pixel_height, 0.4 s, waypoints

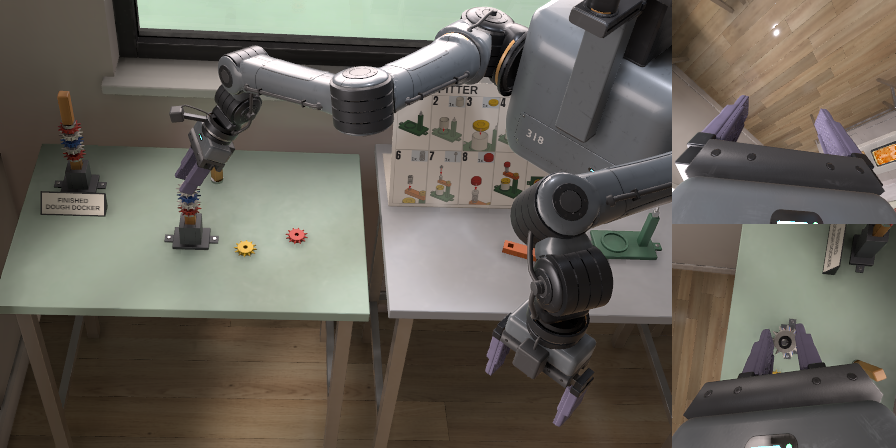R -213 1219 1282, -49 86 -17, -33 0 94, 32. L 308 930 632, 0 100 0, 72 0 -69, 94. Base. Camera 1390, 5 72 70, 100 -7 0

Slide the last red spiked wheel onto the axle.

R205169190500500500523 B500500500
